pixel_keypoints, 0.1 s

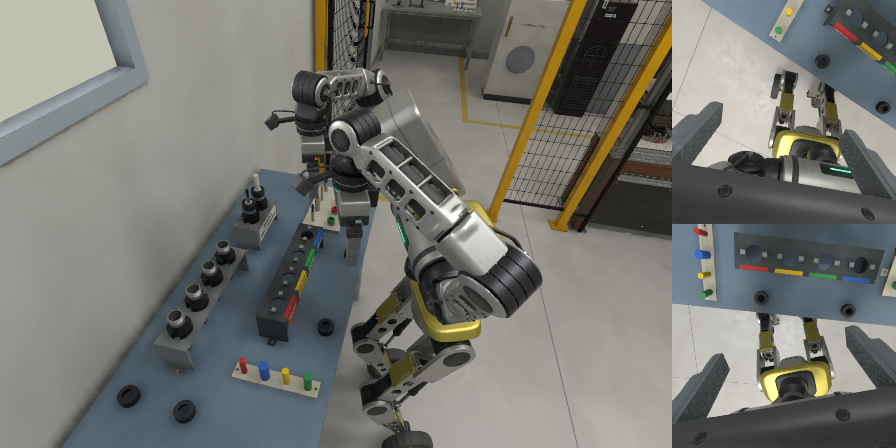R -56 -108 861, -3 75 66, -11 -66 75, 110. L 21 22 679, -3 75 66, -11 -66 75, 110. Base. Camera 980, 3 -75 -66

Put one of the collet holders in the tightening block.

R475359500 L514436500 B522499436
